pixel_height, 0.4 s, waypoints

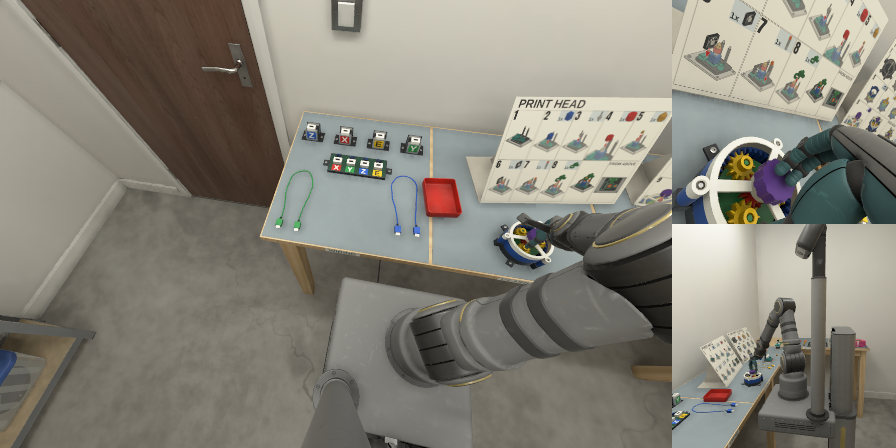R 507 591 270, 0 100 0, 78 0 63, 45, tips 13 10 105, 18 68 105, 3 68 105. Base. Camera 686, 0 89 47, 100 0 0

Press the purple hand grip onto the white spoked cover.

R530240079500500500501t500500500i500500500m500500500 B500500500
